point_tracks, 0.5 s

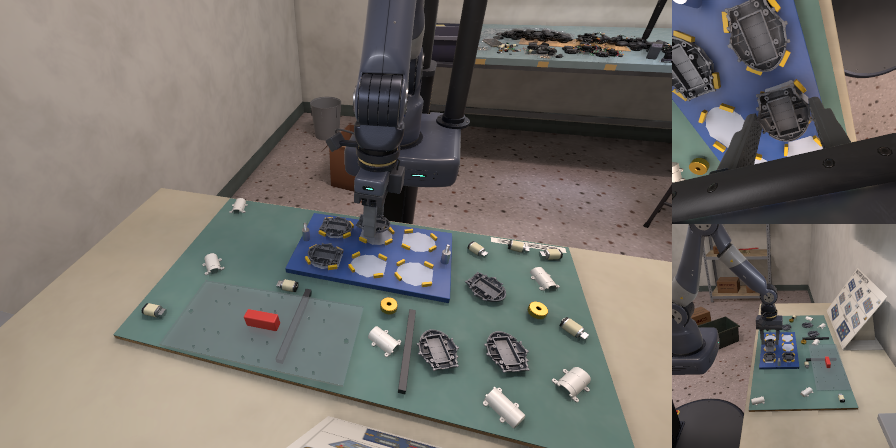R 70 -7 663, 2 77 64, 32 -61 73, 53. Base. Camera 476, -3 -77 -63
0: (376.1, 162.3, 0.587)
1: (368.0, 231.6, 0.636)
2: (377.5, 207.8, 0.689)
base: (0.000, 0.000, 0.000)

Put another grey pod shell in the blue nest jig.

0: (379.5, 167.3, 0.595)
1: (373.1, 234.0, 0.647)
2: (379.3, 213.2, 0.694)
